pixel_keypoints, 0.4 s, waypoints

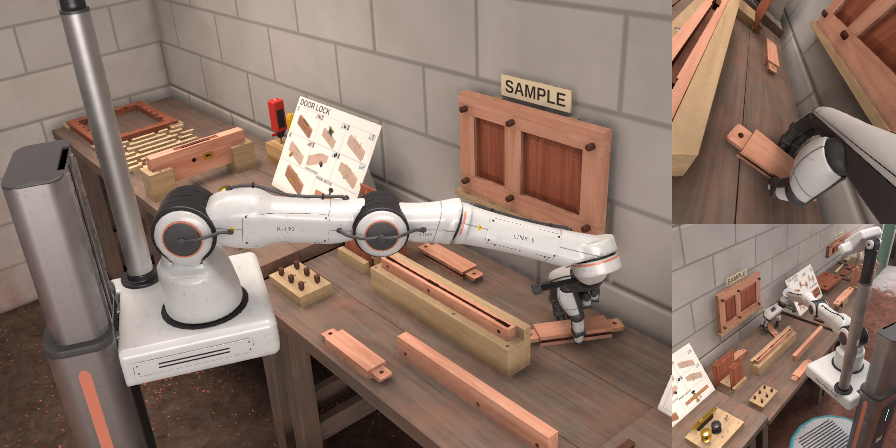R 520 225 1675, 24 86 46, -7 -45 89, 47, tips 22 31 177, 34 99 179, 9 100 178, -14 57 93, -30 55 85. Base. Camera 1044, -10 -88 -46

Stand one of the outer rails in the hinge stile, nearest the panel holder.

R728584500737661505729642495t502529492i498484497m500488496r500500496l501501496 B500500500
